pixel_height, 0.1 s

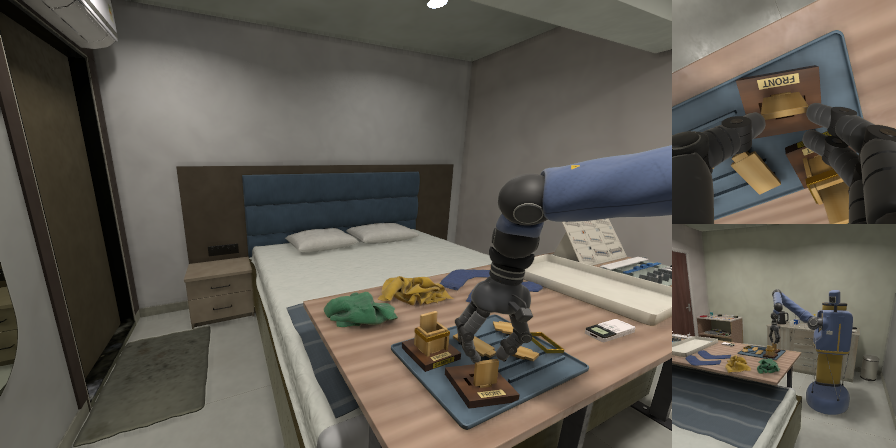R 339 411 532, -5 100 6, -99 -5 9, 40, tips 0 -31 177, 15 32 178, -15 31 178. Base. Head -32 13. Camera 525, 0 22 98, 100 0 0

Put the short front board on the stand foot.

R487347118499503499495t500500499i500492500m500493500 B500500500
